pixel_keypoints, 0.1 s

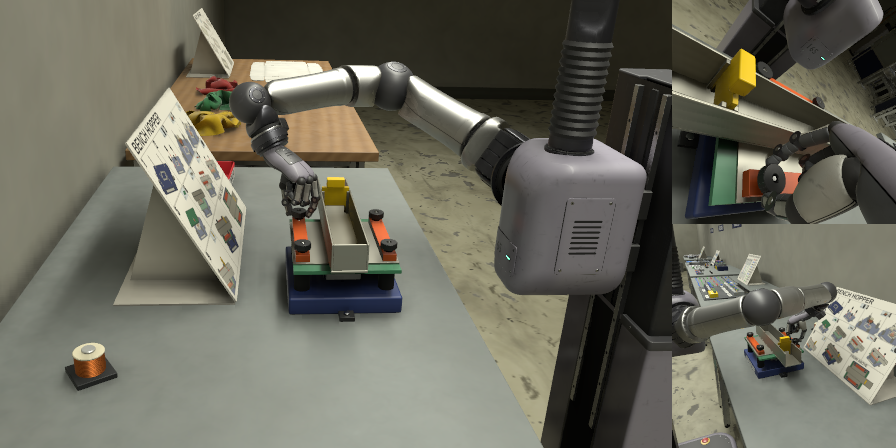R -66 -22 1128, -4 93 38, 83 24 -51, 7, tips 8 25 103, 23 53 105, 5 37 53, -8 36 47. Base. Camera 522, 4 -92 -38

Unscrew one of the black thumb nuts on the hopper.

R463378501457478498468480504t511530486i496470484m500500500r500499501 B500500500
